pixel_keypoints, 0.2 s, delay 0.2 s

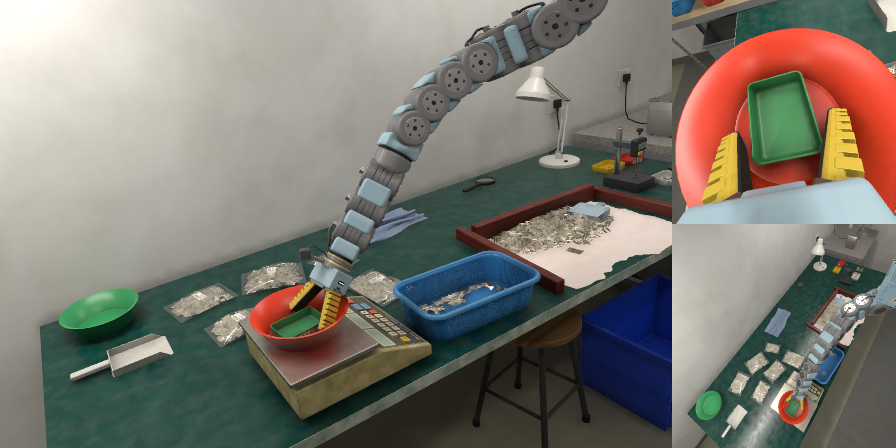R -63 218 1155, -46 88 -8, -58 -24 78, 92. Base. Camera 1503, -13 -92 -37

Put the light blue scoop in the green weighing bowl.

R495566496485653493456623498 B500500500
